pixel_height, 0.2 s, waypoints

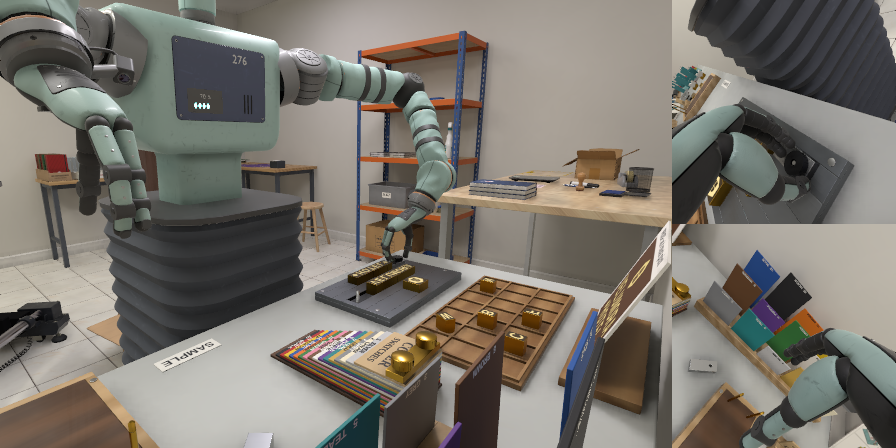R -182 56 298, 0 100 0, 76 0 -65, 81, tips 13 -10 103, 18 89 104, 3 90 105. L 143 266 845, 0 100 1, 86 0 52, 32, tips 12 -17 104, 20 -61 105, 5 -61 105. Base. Camera 303, 0 22 98, 100 0 0

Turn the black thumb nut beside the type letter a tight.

R107210248t500500500i500500500m500500500 L397255036499437500499t500499500i500500500m500500500 B500500500
